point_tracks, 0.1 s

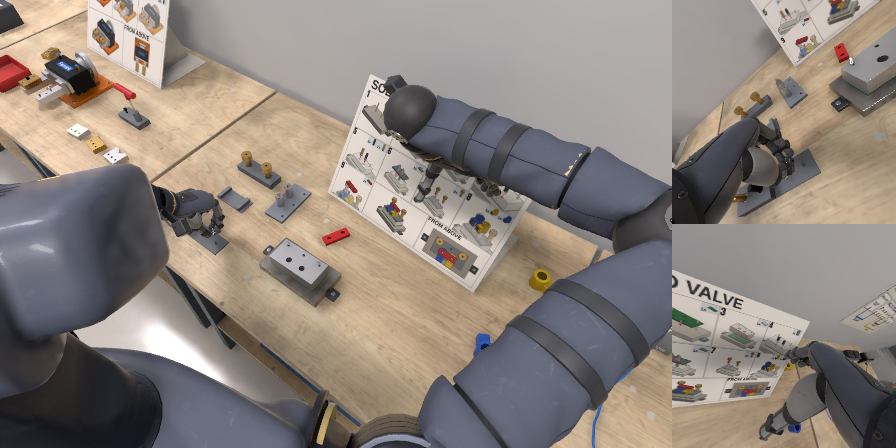R 199 -61 729, 3 61 80, 96 -24 15, 96, tips 15 -12 123, 21 106 124, 4 106 125, -13 107 122, -28 104 102. L -283 14 955, 3 60 80, -61 64 -46, 4, tips 15 -38 125, 24 -58 125, 6 -55 125, -10 -40 64, -22 -39 58. Base. Camera 799, -3 -61 -79
0: (465.7, 133.8, 0.633)
1: (419.1, 195.4, 0.720)
2: (480.9, 180.1, 0.738)
3: (0.015, -0.012, 0.123)
4: (0.021, 0.106, 0.124)
5: (0.004, 0.106, 0.125)
6: (-0.013, 0.107, 0.122)
7: (-0.028, 0.104, 0.102)
10: (194.1, 194.1, 0.860)
11: (205.7, 232.5, 0.950)
12: (213.6, 225.7, 0.961)
13: (0.015, -0.038, 0.125)
14: (0.024, -0.058, 0.125)
15: (0.006, -0.055, 0.125)
16: (-0.010, -0.040, 0.064)
17: (-0.022, -0.039, 0.058)
base: (0.000, 0.000, 0.000)

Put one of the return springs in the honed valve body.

0: (465.9, 133.9, 0.633)
1: (419.3, 195.5, 0.720)
2: (481.1, 180.2, 0.738)
10: (207.2, 194.4, 0.835)
11: (218.3, 233.3, 0.926)
12: (225.0, 227.4, 0.936)
13: (0.015, -0.040, 0.125)
14: (0.024, -0.057, 0.125)
15: (0.006, -0.054, 0.125)
17: (-0.021, -0.039, 0.058)
